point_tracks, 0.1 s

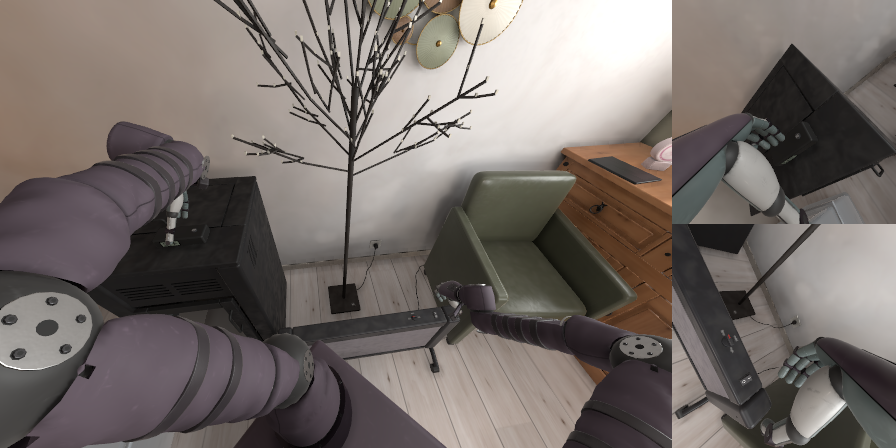R 463 332 914, 37 68 64, -44 -47 76, 60, tips 15 4 139, 21 79 141, 4 79 141, -13 80 136, -27 82 120. L -417 5 585, -26 86 44, 31 51 -80, 114, tips 15 24 137, 21 -109 141, 4 -109 140, -13 -110 136, -28 -111 118. Camera 1479, 0 -71 -71
0: (447.1, 289.9, 0.837)
1: (456.9, 311.9, 0.883)
2: (440.7, 297.2, 0.944)
3: (0.015, 0.004, 0.139)
4: (0.021, 0.079, 0.141)
5: (0.004, 0.079, 0.141)
6: (-0.013, 0.080, 0.136)
7: (-0.027, 0.082, 0.120)
10: (172.4, 181.8, 0.532)
11: (168.0, 239.5, 0.531)
12: (181.5, 212.8, 0.639)
13: (0.015, 0.024, 0.137)
14: (0.021, -0.109, 0.141)
15: (0.004, -0.109, 0.140)
16: (-0.013, -0.110, 0.136)
17: (-0.028, -0.111, 0.118)

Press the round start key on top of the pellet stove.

0: (449.1, 287.2, 0.824)
1: (459.0, 309.8, 0.869)
2: (442.4, 295.0, 0.930)
4: (0.021, 0.080, 0.141)
5: (0.004, 0.080, 0.141)
6: (-0.013, 0.081, 0.136)
7: (-0.027, 0.083, 0.120)
10: (168.8, 187.9, 0.545)
11: (164.5, 244.2, 0.545)
12: (177.9, 217.2, 0.652)
